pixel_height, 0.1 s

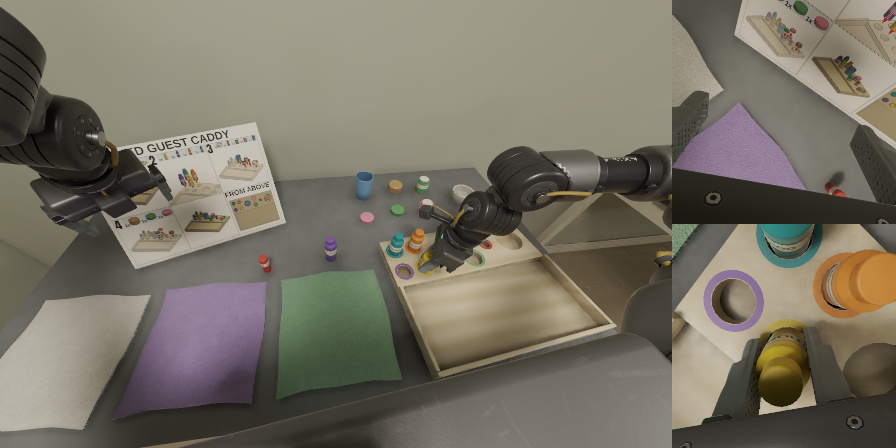R 227 502 312, -24 97 11, 39 0 92, 31. L -365 291 288, -35 87 33, 69 0 72, 110. Base. Head -11 49. Camera 555, 0 75 66, 100 0 0

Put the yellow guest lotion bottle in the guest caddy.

R425261052500500500512 L130209264 B500500500
